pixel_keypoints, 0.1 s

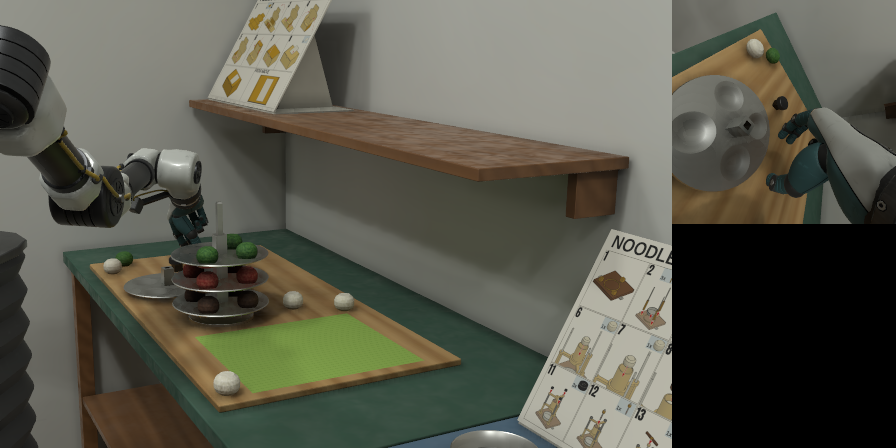R -288 54 1811, 33 86 38, -46 -20 86, 52, tips 15 13 125, 24 80 125, 6 80 125, -10 40 66, -22 39 59. Base. Camera 540, 1 -98 -22

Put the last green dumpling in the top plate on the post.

R336461499366543500355532497t500500500r500500500l500500500 B505503504
